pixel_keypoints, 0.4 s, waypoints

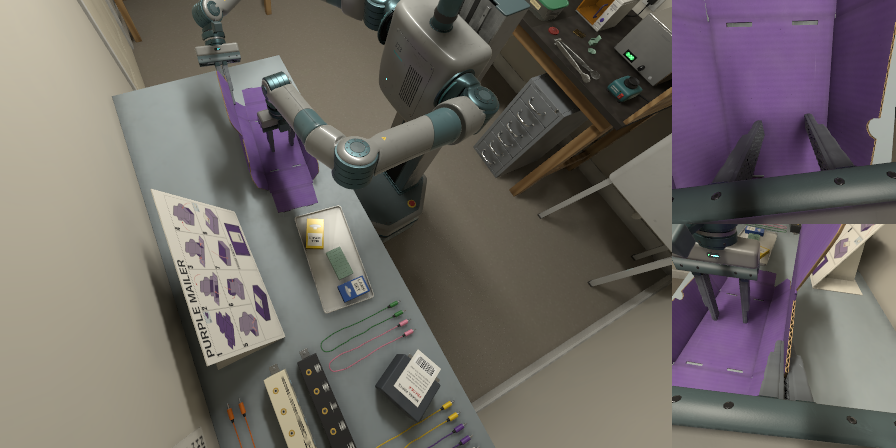R -347 -404 1045, 19 94 28, -93 26 -27, 2. L -192 -281 1120, -11 38 92, 89 -37 26, 60. Base. Camera 960, 11 -38 -92

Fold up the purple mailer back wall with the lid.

R381250478400307479396309485 L443351516455380513437388515 B500500500
